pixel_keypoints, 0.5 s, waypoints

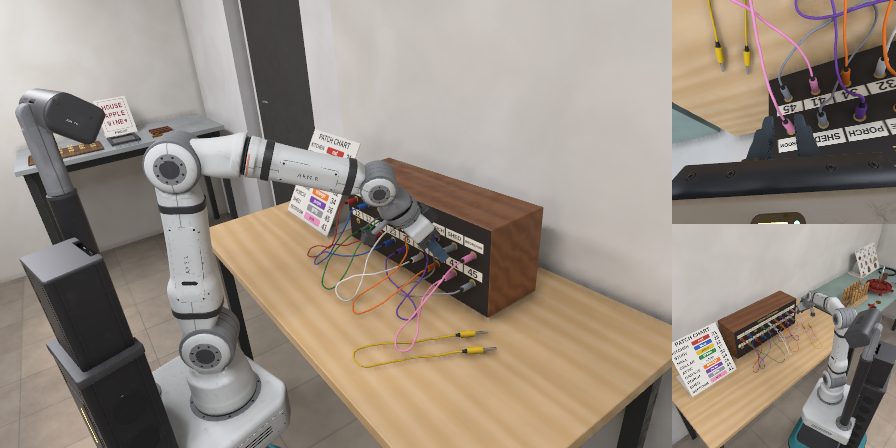R 219 60 972, 62 61 48, -29 -40 87, 24. Base. Camera 682, -11 -90 -43

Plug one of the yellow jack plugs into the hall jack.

R594555487629613484620597485 B500500500
